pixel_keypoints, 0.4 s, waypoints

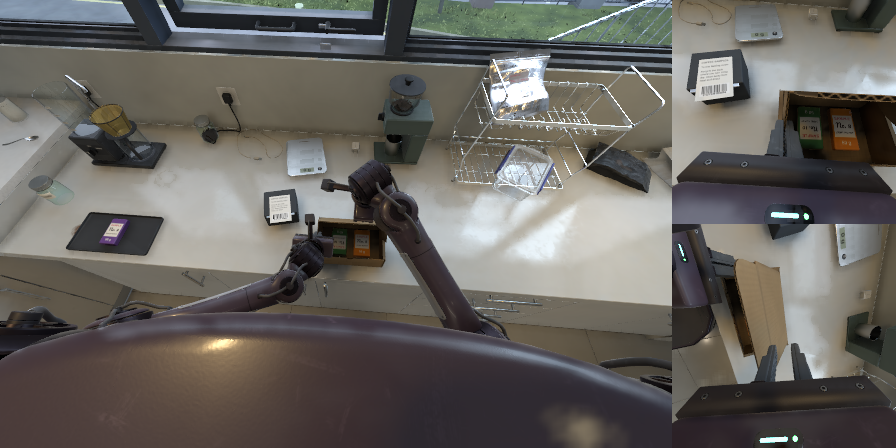R 73 -46 679, 4 16 99, 10 -98 16, 20. L -58 37 789, 6 -24 97, 99 10 -3, 2. Base. Camera 839, 0 -49 -87

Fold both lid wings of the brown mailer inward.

R517463517515490514516469514 L475535500483515500480515500 B500501500
